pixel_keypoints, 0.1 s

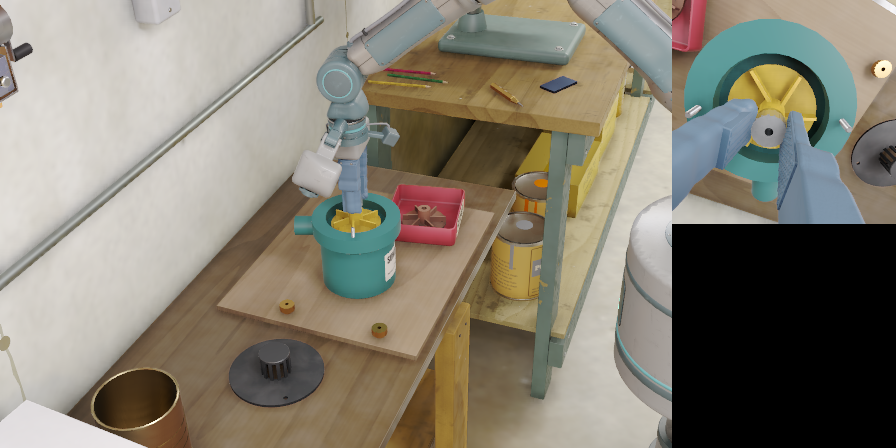R 30 -34 1560, 7 84 54, -27 54 -80, 23. Base. Camera 1017, -6 -83 -55

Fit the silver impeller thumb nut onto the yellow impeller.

R509382503517467496509474511 B500500500
